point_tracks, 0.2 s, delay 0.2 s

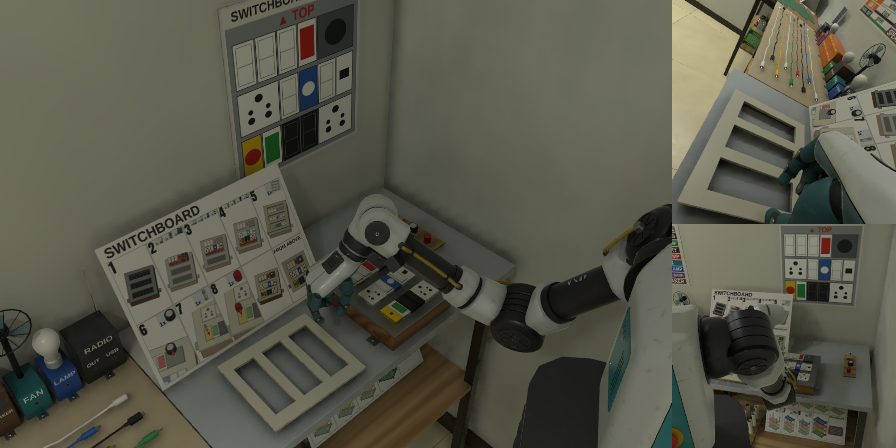R -11 177 1295, 0 78 62, -89 28 -35, 14, tips 15 26 124, 15 67 125, 6 44 75, -10 40 66, -22 39 59. Base. Camera 1051, 0 -78 -63
0: (328.6, 268.0, 1.220)
1: (337.0, 310.9, 1.301)
2: (321.2, 316.6, 1.289)
3: (0.015, 0.026, 0.124)
4: (0.015, 0.067, 0.125)
5: (0.006, 0.044, 0.075)
6: (-0.010, 0.040, 0.066)
7: (-0.022, 0.039, 0.059)
base: (0.000, 0.000, 0.000)

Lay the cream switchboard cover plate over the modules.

0: (301.3, 294.3, 1.210)
1: (309.9, 334.3, 1.294)
2: (295.9, 343.0, 1.277)
7: (-0.021, 0.039, 0.059)
